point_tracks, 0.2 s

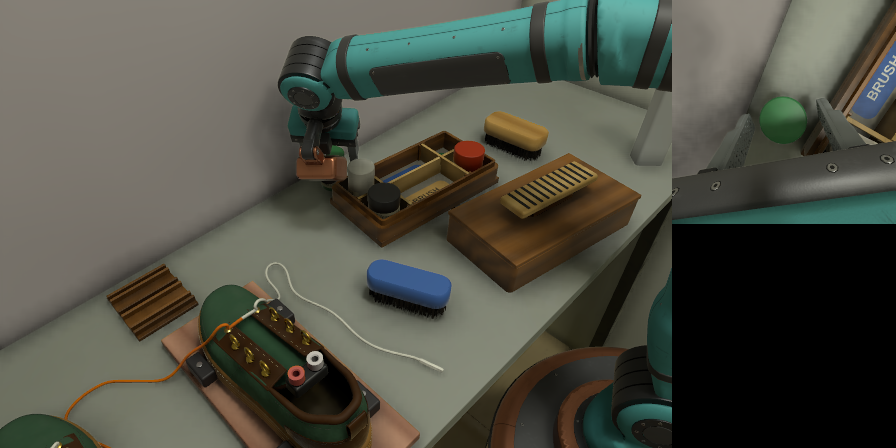R -7 -123 982, 12 42 90, 98 11 -18, 70. Camera 629, -4 -74 -67
0: (321.3, 116.1, 0.874)
1: (306.9, 153.6, 0.990)
2: (355.3, 157.8, 0.973)

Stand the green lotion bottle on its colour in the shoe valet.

0: (321.9, 115.9, 0.874)
1: (314.9, 154.1, 0.987)
2: (347.2, 157.1, 0.976)
